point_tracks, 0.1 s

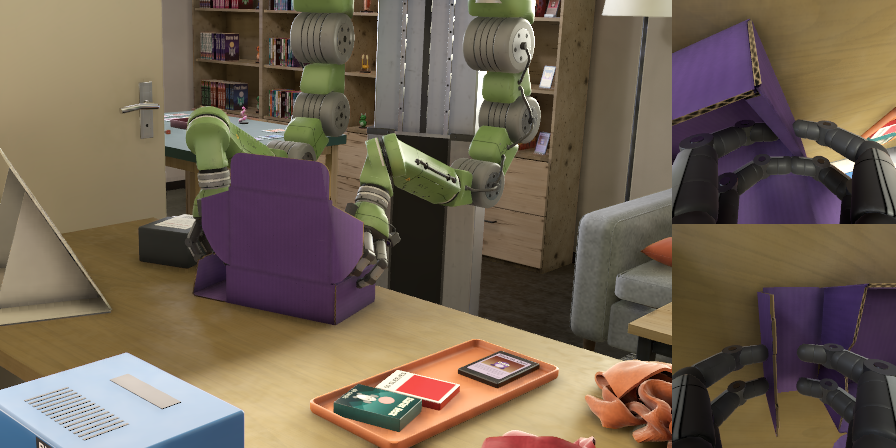R -211 76 1677, 10 98 17, 88 -1 -48, 25, tips 19 -21 131, 18 20 131, -18 20 131, -18 -23 132. L 18 104 1541, -29 90 -33, 68 -4 -73, 8, tips 19 14 132, 18 -10 125, -18 2 127, -18 13 127. Base. Camera 1283, 2 -97 -24
0: (216.2, 200.9, 1.657)
1: (214.5, 263.1, 1.688)
2: (233.7, 263.3, 1.667)
3: (0.019, -0.021, 0.131)
4: (0.018, 0.020, 0.131)
5: (-0.018, 0.020, 0.131)
6: (-0.018, -0.023, 0.132)
10: (364.5, 221.0, 1.580)
11: (350.7, 282.8, 1.530)
12: (339.5, 282.7, 1.551)
13: (0.019, 0.014, 0.132)
14: (0.018, -0.010, 0.125)
15: (-0.018, 0.002, 0.127)
16: (-0.018, 0.013, 0.127)
base: (0.000, 0.000, 0.000)

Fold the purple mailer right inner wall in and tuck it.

0: (216.2, 201.8, 1.656)
1: (215.0, 263.9, 1.686)
2: (232.2, 264.3, 1.667)
3: (0.019, -0.018, 0.131)
4: (0.018, 0.015, 0.131)
5: (-0.018, 0.015, 0.131)
6: (-0.018, -0.017, 0.131)
10: (363.7, 226.7, 1.582)
11: (348.2, 289.0, 1.537)
12: (340.4, 288.7, 1.552)
13: (0.018, -0.002, 0.120)
14: (0.018, 0.002, 0.119)
15: (-0.018, 0.017, 0.116)
16: (-0.018, -0.006, 0.118)
